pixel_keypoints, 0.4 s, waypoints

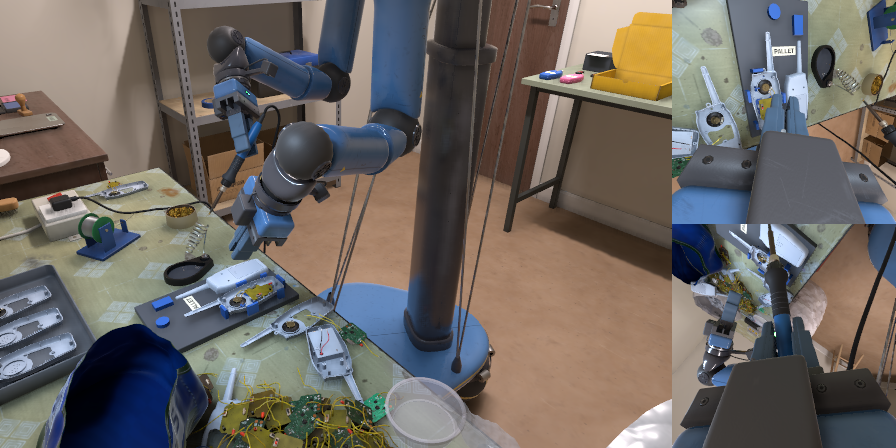R -174 -148 935, 22 96 -19, 29 12 95, 21. L -152 40 771, -50 61 62, -34 -79 51, 6. Base. Camera 552, 0 -87 -49

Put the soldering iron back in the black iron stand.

R385338503391419508400424501 L436464500402525501407548498 B500500500
